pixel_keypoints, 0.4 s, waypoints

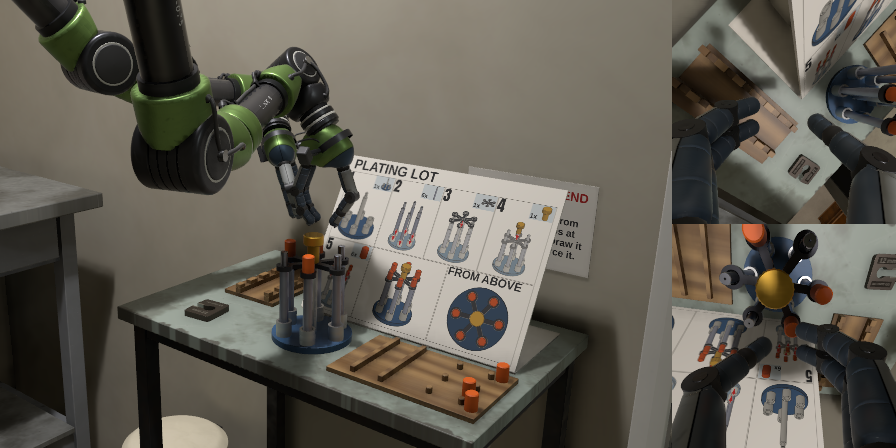R -21 -13 1292, -5 96 28, -92 -15 36, 21, tips 0 -20 145, 12 19 147, -12 18 146. L -72 -28 1452, 27 96 9, 5 8 -100, 44, tips 0 31 145, 12 -30 147, -12 -30 147. Camera 1389, 3 -96 -28

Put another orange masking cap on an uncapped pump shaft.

R559433411569551410541543415t500500500i500500500m500500500 L443384500461478500461475500t500500500i500500500m500500500
